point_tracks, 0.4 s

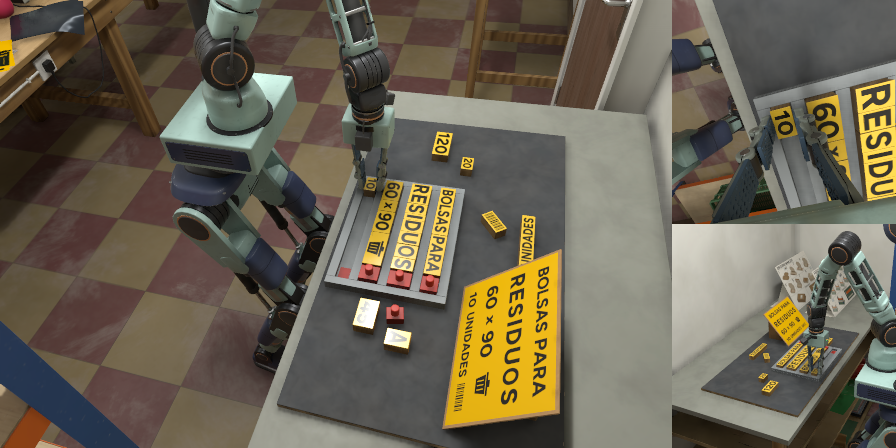R 78 -98 1159, 8 65 76, 96 16 -24, 27. Base. Camera 869, -8 -66 -75
0: (368.2, 137.2, 1.069)
1: (359.7, 177.5, 1.165)
2: (380.5, 180.4, 1.154)
base: (0.000, 0.000, 0.000)

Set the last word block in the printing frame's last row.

0: (368.1, 135.3, 1.065)
1: (356.9, 175.5, 1.163)
2: (383.2, 179.1, 1.149)
